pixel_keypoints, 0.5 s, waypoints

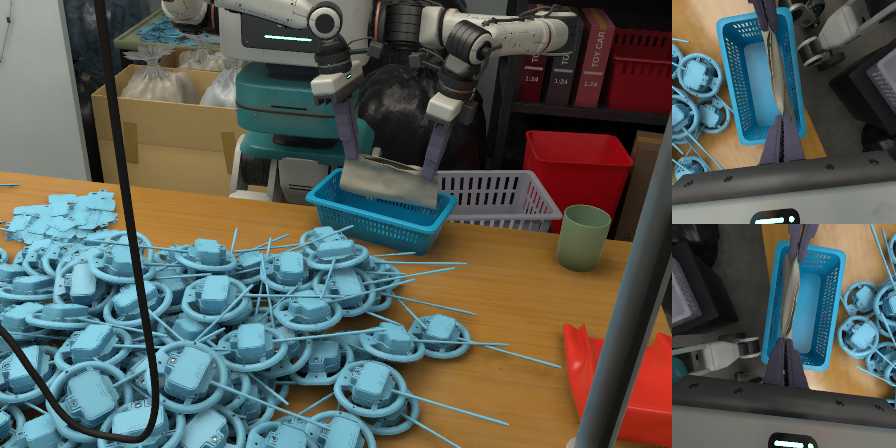R 33 -141 1421, 20 89 41, -44 45 -77, 3. L 177 -99 1365, -19 80 57, 44 -45 78, 3. Camera 749, 3 -86 -52

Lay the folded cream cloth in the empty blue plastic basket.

R501362521514444518510449522 L603397522588473519586479523
